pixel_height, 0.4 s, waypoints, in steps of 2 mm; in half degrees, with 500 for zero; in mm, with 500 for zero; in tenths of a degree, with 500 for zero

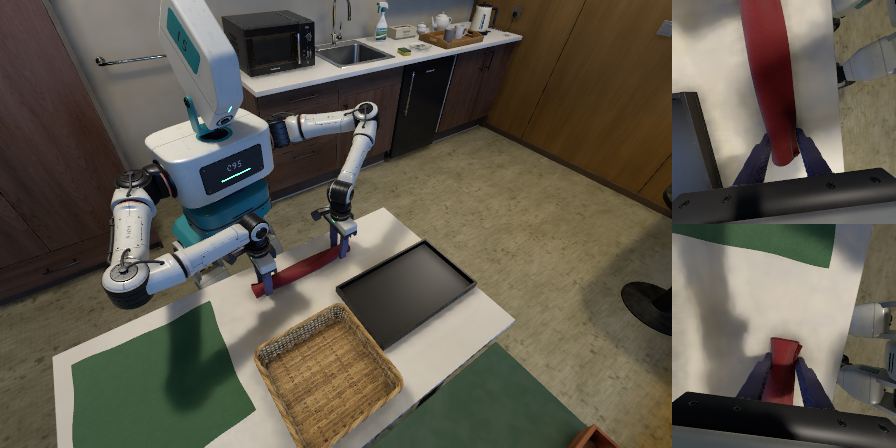R -198 859 614, 0 100 0, -56 0 83, 44. L 34 859 772, 0 100 0, -56 0 83, 45. Base. Camera 1651, 2 69 73, 100 -3 0

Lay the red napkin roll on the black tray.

R264285396500500500481 L338249396500499500480 B500500500
